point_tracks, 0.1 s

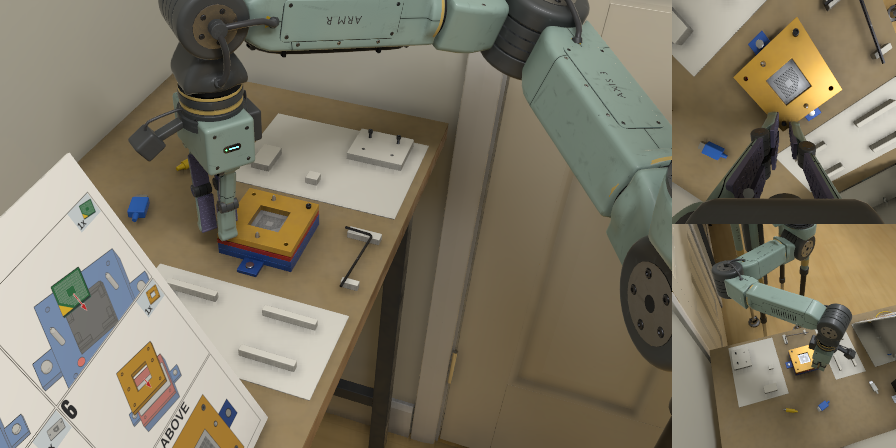R -127 -6 850, -3 76 64, 53 56 -64, 13. Base. Camera 594, 3 -76 -64
0: (213.0, 126.9, 0.773)
1: (214.8, 209.8, 0.861)
2: (227.5, 226.3, 0.840)
base: (0.000, 0.000, 0.000)

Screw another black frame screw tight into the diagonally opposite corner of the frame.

0: (215.2, 127.8, 0.772)
1: (211.0, 214.4, 0.854)
2: (235.8, 223.7, 0.843)
